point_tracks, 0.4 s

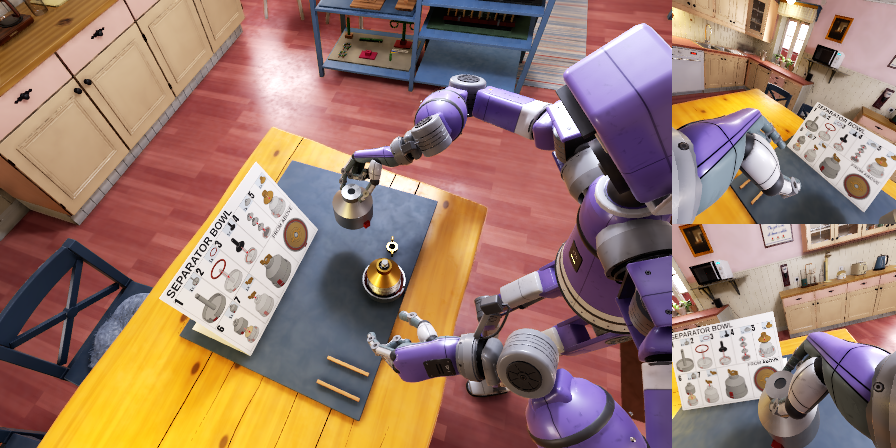R 40 -80 910, -42 85 34, -74 -53 41, 26, tips 14 19 124, 15 75 125, 7 45 63, -10 42 56. L 92 179 650, -35 -21 91, 85 -48 22, 33, tips 16 -14 124, 15 -80 126, 6 -44 74, -10 -40 66. Base. Camera 1874, -8 -54 -84
0: (373.9, 144.6, 0.870)
1: (358.8, 194.7, 0.901)
2: (344.4, 185.3, 0.920)
3: (0.014, 0.019, 0.124)
4: (0.015, 0.075, 0.125)
5: (0.007, 0.045, 0.063)
6: (-0.010, 0.042, 0.056)
10: (428.5, 365.5, 0.540)
11: (400.9, 318.7, 0.655)
12: (375.7, 335.2, 0.644)
13: (0.016, -0.014, 0.124)
14: (0.015, -0.080, 0.126)
15: (0.006, -0.044, 0.074)
16: (-0.010, -0.040, 0.066)
base: (0.000, 0.000, 0.000)

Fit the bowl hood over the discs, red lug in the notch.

0: (387.0, 164.1, 0.815)
1: (376.4, 217.9, 0.843)
2: (364.0, 213.0, 0.853)
3: (0.018, 0.044, 0.117)
4: (0.018, 0.048, 0.118)
10: (428.6, 365.7, 0.540)
11: (400.9, 318.8, 0.655)
12: (375.7, 335.3, 0.644)
13: (0.016, -0.014, 0.125)
14: (0.015, -0.079, 0.126)
